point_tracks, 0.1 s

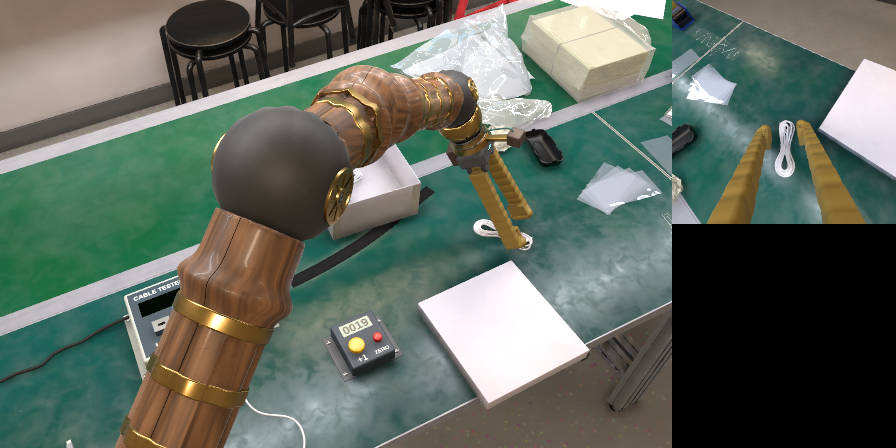R 349 1 1235, 51 65 56, -34 75 -57, 52. Camera 994, -3 -65 -76
0: (492.1, 181.0, 1.168)
1: (518.7, 210.0, 1.255)
2: (512.0, 238.0, 1.214)

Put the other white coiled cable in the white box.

0: (490.7, 186.5, 1.179)
1: (517.3, 215.0, 1.266)
2: (510.5, 242.9, 1.225)
